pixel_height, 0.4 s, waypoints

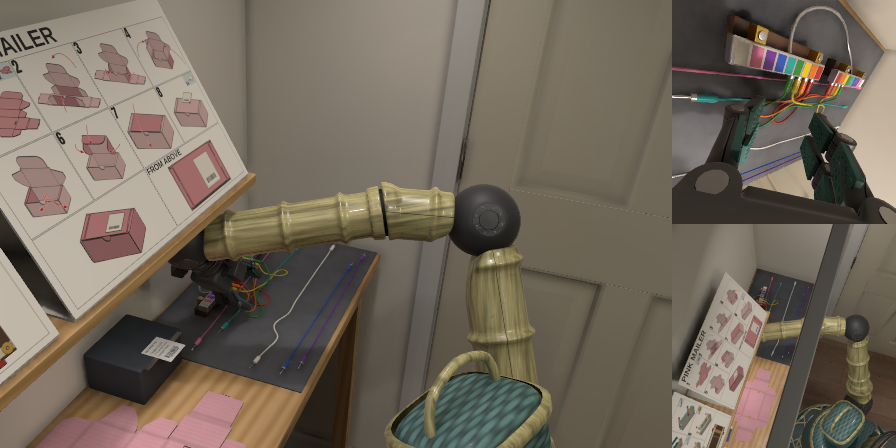R -145 702 1004, 31 76 57, 23 -64 73, 54. Base. Camera 763, 3 48 88, 100 -6 0

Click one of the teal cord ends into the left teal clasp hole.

R244288058500485500482 B500500500
